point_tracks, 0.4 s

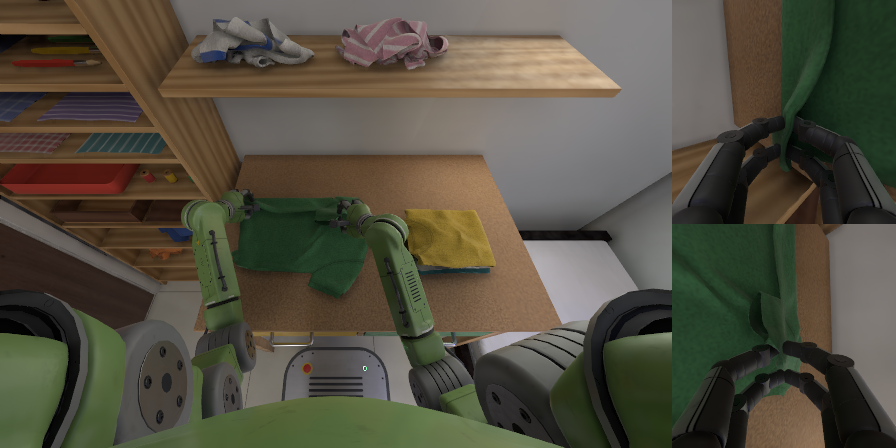R 28 -34 762, -33 -23 91, 0 -97 -25, 0, tips 19 -9 145, 18 5 143, -18 5 143, -18 -5 143. L -304 -76 828, 5 -24 97, 0 97 24, 0, tips 19 10 146, 18 -5 145, -18 -8 146, -18 7 145. Base. Head 0 57. Camera 1503, 0 -54 -84
0: (360.1, 220.9, 0.653)
1: (343.8, 215.4, 0.765)
2: (343.8, 209.2, 0.760)
3: (0.019, -0.009, 0.145)
4: (0.018, 0.005, 0.143)
5: (-0.018, 0.005, 0.143)
6: (-0.018, -0.005, 0.143)
10: (229.1, 206.9, 0.712)
11: (246.1, 203.7, 0.831)
12: (245.5, 197.9, 0.826)
13: (0.019, 0.010, 0.146)
14: (0.018, -0.005, 0.145)
15: (-0.018, -0.008, 0.146)
16: (-0.018, 0.007, 0.145)
base: (0.000, 0.000, 0.000)
head: (-0.001, 1.000)

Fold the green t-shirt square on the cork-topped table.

0: (358.5, 231.7, 0.668)
1: (343.6, 225.3, 0.781)
2: (343.6, 219.2, 0.777)
3: (0.018, 0.012, 0.133)
4: (0.018, -0.021, 0.126)
5: (-0.018, -0.020, 0.127)
6: (-0.018, 0.021, 0.126)
10: (229.9, 211.0, 0.719)
11: (246.6, 207.4, 0.838)
12: (246.1, 201.5, 0.833)
13: (0.019, -0.014, 0.133)
14: (0.018, 0.027, 0.123)
15: (-0.018, 0.027, 0.124)
16: (-0.018, -0.025, 0.124)
